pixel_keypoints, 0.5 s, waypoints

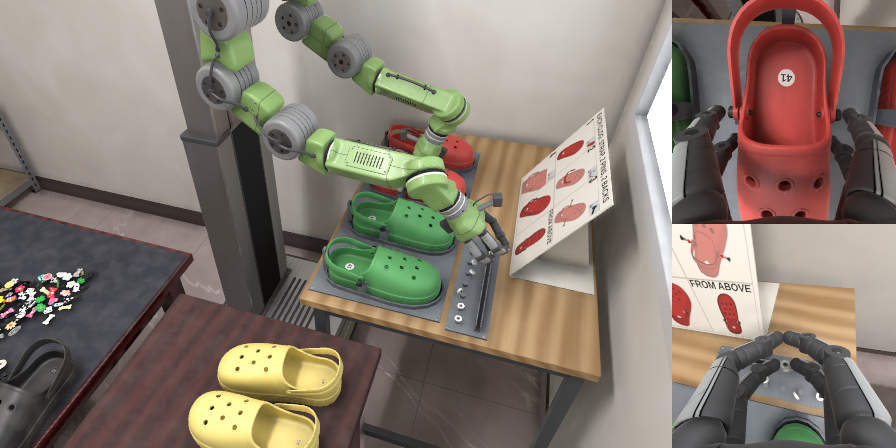R 351 53 1072, 70 57 43, -14 70 -70, 0, tips 18 -7 146, 18 6 146, -18 15 147, -18 -12 146. L 221 -136 1438, -29 64 71, 32 -63 71, 126, tips 19 74 147, 18 -74 146, -18 -59 147, -18 60 147. Base. Camera 898, -3 -75 -66

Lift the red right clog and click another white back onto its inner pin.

R627488500t500502499i500497499m500494498r500505498 L592383500576420481572439520t500455503i500566500m500560488r500439488 B500500500
